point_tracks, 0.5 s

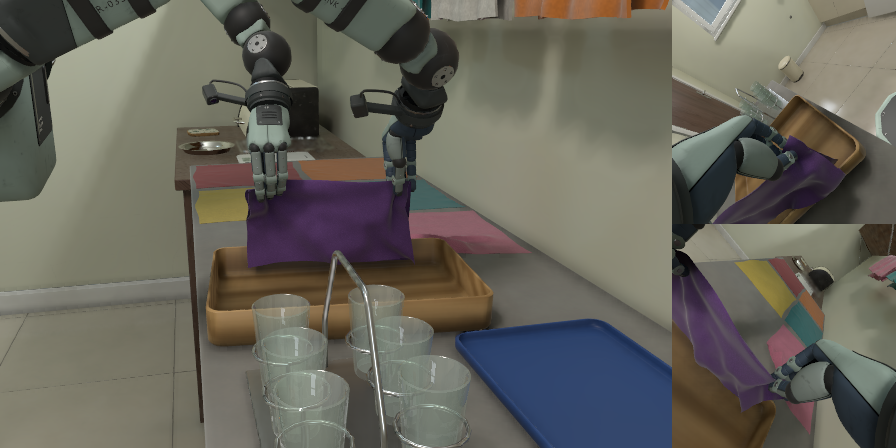R 84 -53 891, 0 96 29, -14 -28 95, 0, tips 12 33 104, 18 40 105, 2 40 106, -9 35 101. L -100 -44 869, -1 96 29, -14 -29 95, 0, tips 15 -39 101, 16 -51 105, 3 -37 105, -9 -35 100. Base. Camera 342, 0 -96 -29
0: (397.2, 98.4, 0.856)
1: (396.6, 187.0, 0.881)
2: (393.4, 183.7, 0.900)
3: (0.012, 0.033, 0.104)
4: (0.018, 0.040, 0.105)
5: (0.002, 0.040, 0.106)
6: (-0.009, 0.035, 0.101)
10: (259.7, 101.9, 0.835)
11: (261.7, 189.1, 0.879)
12: (262.1, 192.6, 0.860)
13: (0.015, -0.039, 0.101)
14: (0.016, -0.051, 0.105)
15: (0.003, -0.037, 0.105)
16: (-0.009, -0.035, 0.100)
base: (0.000, 0.000, 0.000)

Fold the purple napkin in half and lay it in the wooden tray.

0: (398.3, 101.3, 0.850)
1: (397.7, 190.5, 0.875)
2: (394.4, 187.1, 0.894)
3: (0.017, 0.064, 0.088)
4: (0.015, 0.022, 0.094)
5: (0.004, 0.029, 0.100)
6: (-0.009, 0.035, 0.100)
10: (259.5, 104.5, 0.828)
11: (261.7, 192.2, 0.872)
12: (262.1, 195.9, 0.853)
13: (0.016, -0.056, 0.091)
14: (0.017, -0.036, 0.099)
15: (0.005, -0.029, 0.100)
